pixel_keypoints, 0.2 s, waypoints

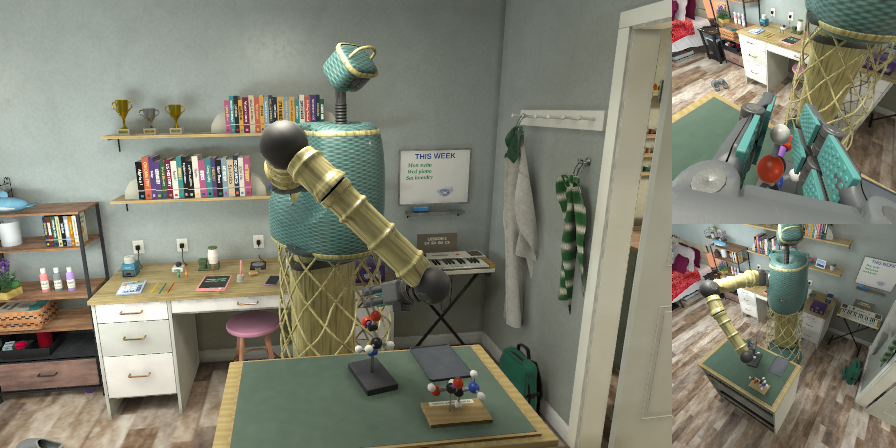R 105 201 1273, -53 24 81, 84 6 53, 29. Camera 769, -1 -97 -25

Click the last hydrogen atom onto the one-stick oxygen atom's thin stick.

R568594492
